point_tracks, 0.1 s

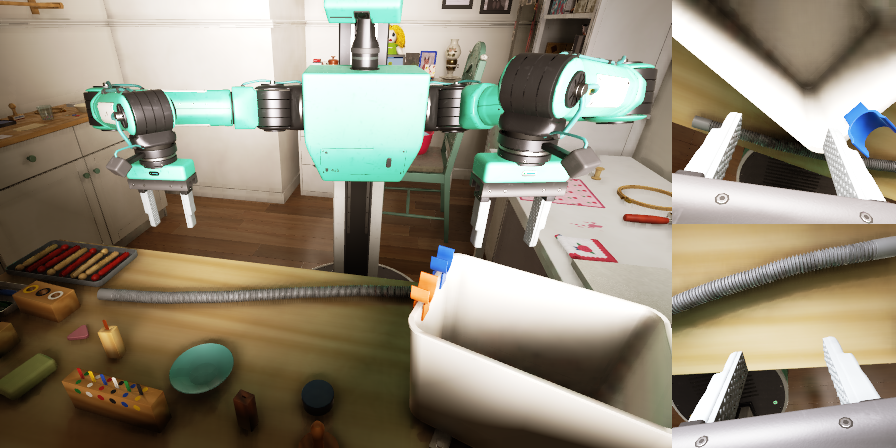R -323 -8 736, 0 88 48, -100 -4 7, 64. L 245 19 542, 1 88 47, -100 2 -2, 69. Camera 512, 0 -88 -48
0: (158.1, 160.8, 0.679)
1: (192.4, 219.6, 0.734)
2: (151.5, 217.9, 0.739)
10: (521.7, 156.2, 0.486)
11: (472.9, 236.4, 0.541)
12: (533.1, 235.2, 0.543)

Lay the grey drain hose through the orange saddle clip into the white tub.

0: (153.3, 165.2, 0.679)
1: (186.5, 225.1, 0.729)
2: (148.8, 220.6, 0.744)
10: (519.1, 142.2, 0.503)
11: (478.3, 224.6, 0.551)
12: (530.5, 218.9, 0.561)
